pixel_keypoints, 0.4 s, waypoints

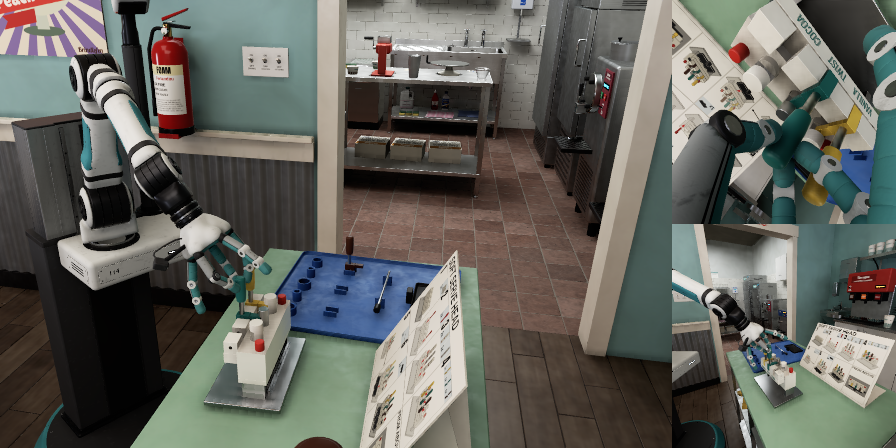R -191 114 1126, 57 81 15, 28 -36 89, 17, tips 0 -16 146, 89 -29 145, 10 13 145, -10 14 146, -89 -29 145. Camera 756, 1 -92 -39

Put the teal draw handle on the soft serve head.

R366513500400592502406581498t500499500i500500500m500501500r500500500l500500500
